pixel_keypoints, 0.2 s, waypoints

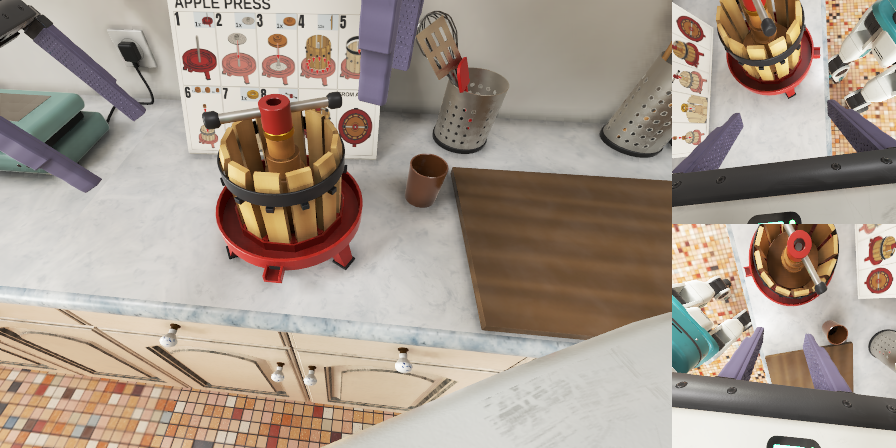R 46 -140 283, -1 62 78, 41 -71 57, 60. L -273 -101 377, 50 53 68, 3 77 -63, 128. Base. Head -19 51. Camera 447, 0 -63 -78

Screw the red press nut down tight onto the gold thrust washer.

R598076475551304479577246483 L151238499 B500500500 E499500
